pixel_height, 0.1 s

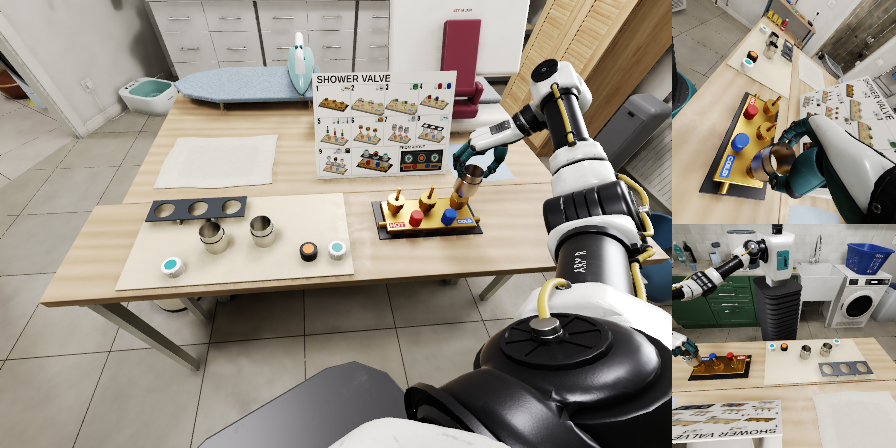R 355 477 559, 0 100 0, -99 0 17, 45, tips 14 17 124, 24 77 126, 6 77 125, -10 43 56, -22 42 51. Base. Camera 630, 1 78 63, 100 -2 0

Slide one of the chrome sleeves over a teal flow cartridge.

R469177132500500500485t503526494i498485497m500487496r500499501l500500500 B500500500
